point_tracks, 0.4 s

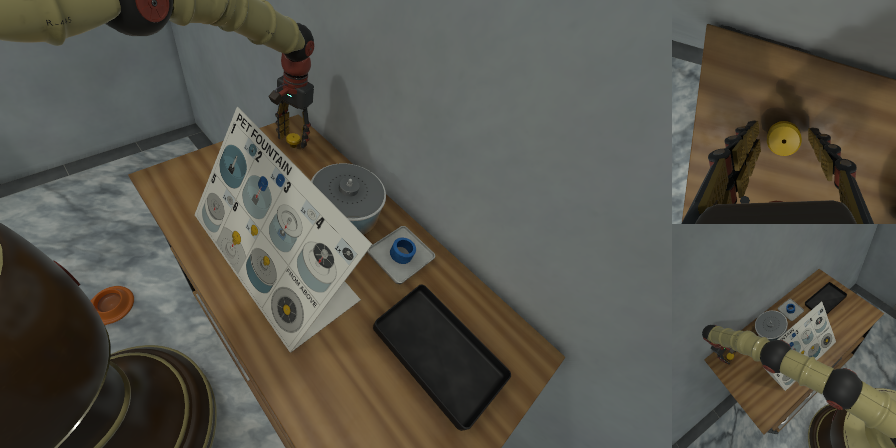R -130 -270 1012, -13 61 78, 83 50 -25, 65. Base. Camera 687, 12 -60 -79
0: (294.0, 100.2, 0.918)
1: (281.8, 129.4, 1.022)
2: (303.9, 141.3, 1.001)
base: (0.000, 0.000, 0.000)

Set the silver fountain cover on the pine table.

0: (294.1, 98.1, 0.911)
1: (281.8, 127.7, 1.016)
2: (304.2, 139.7, 0.995)
